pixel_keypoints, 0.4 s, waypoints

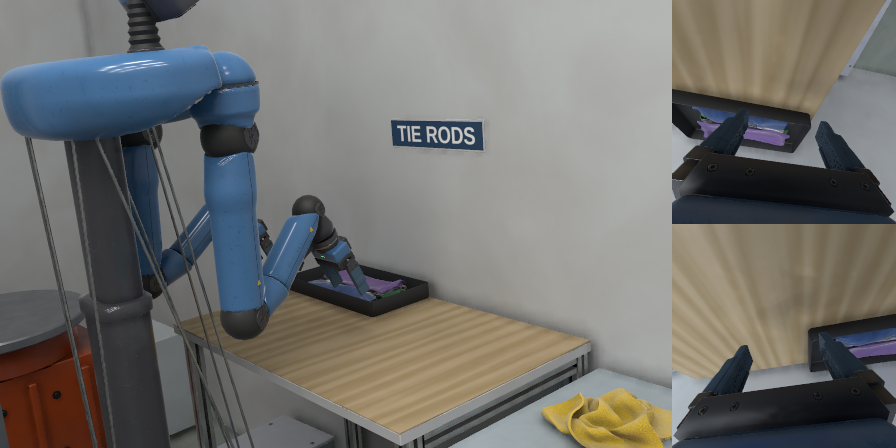R 33 146 1890, 43 78 45, -61 -12 79, 94. L -192 102 2180, 43 78 45, -61 -12 78, 94. Base. Camera 1544, -9 -97 -22

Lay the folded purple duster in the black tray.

done
